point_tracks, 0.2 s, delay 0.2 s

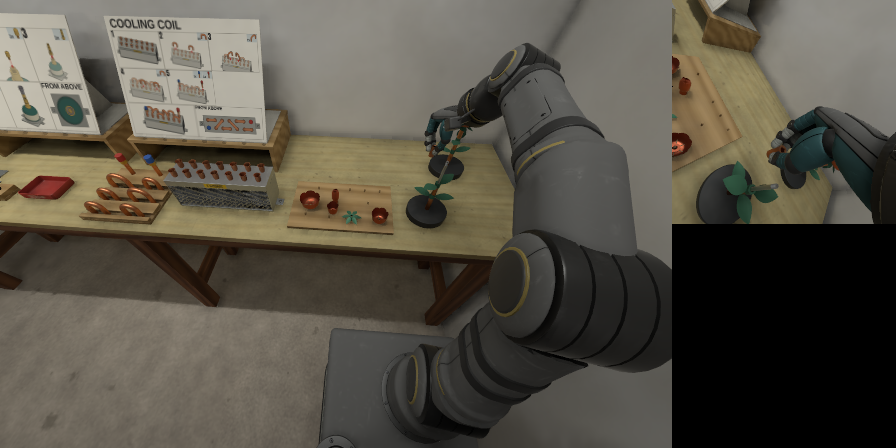R 219 -169 554, 0 61 80, -26 -77 59, 5, tips 13 30 104, 20 47 105, 6 48 105. Camera 547, 0 -61 -79
0: (453.3, 92.6, 0.459)
1: (435.6, 150.8, 0.547)
2: (430.2, 144.3, 0.561)
3: (0.013, 0.030, 0.104)
4: (0.020, 0.047, 0.105)
5: (0.006, 0.048, 0.105)

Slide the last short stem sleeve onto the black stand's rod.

0: (477.9, 91.8, 0.444)
1: (455.1, 151.2, 0.533)
2: (450.5, 145.8, 0.545)
3: (0.013, 0.035, 0.103)
4: (0.020, 0.044, 0.104)
5: (0.005, 0.045, 0.104)
